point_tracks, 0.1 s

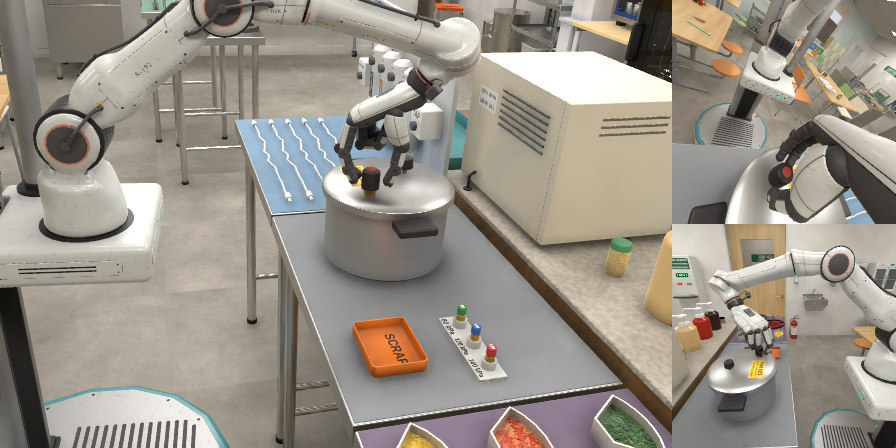R 70 -98 1320, -4 90 44, -95 -16 25, 46, tips 22 33 176, 34 100 178, 9 100 178, -14 57 94, -30 56 85. Base. Camera 735, 5 -89 -46
0: (374.6, 114.9, 1.267)
1: (386.9, 176.1, 1.312)
2: (354.5, 171.2, 1.328)
3: (0.022, 0.033, 0.176)
4: (0.034, 0.100, 0.178)
5: (0.009, 0.100, 0.178)
6: (-0.014, 0.057, 0.094)
7: (-0.030, 0.056, 0.085)
base: (0.000, 0.000, 0.000)

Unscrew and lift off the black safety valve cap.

0: (374.4, 114.5, 1.267)
1: (386.3, 175.9, 1.311)
2: (354.7, 170.0, 1.331)
7: (-0.030, 0.056, 0.084)
